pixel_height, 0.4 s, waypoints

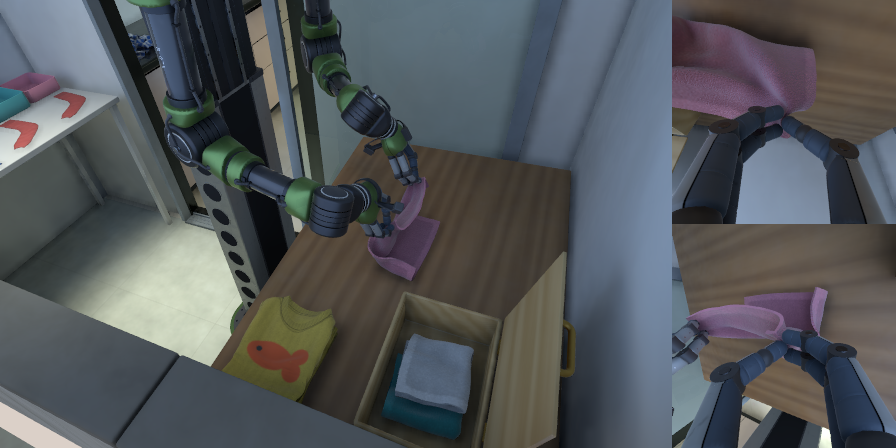R 66 655 675, 40 87 31, -32 44 -84, 0, tips 0 -5 142, 12 7 144, -12 6 144. L 150 655 835, 44 87 -24, 40 6 91, 0, tips 0 6 142, 12 -9 145, -12 -8 145. Base. Camera 813, -5 69 72, 100 7 0

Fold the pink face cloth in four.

R385223158500500500500t500516491i500486494m500487494 L413177158500500500500t500483491i500515493m500514494 B500500500
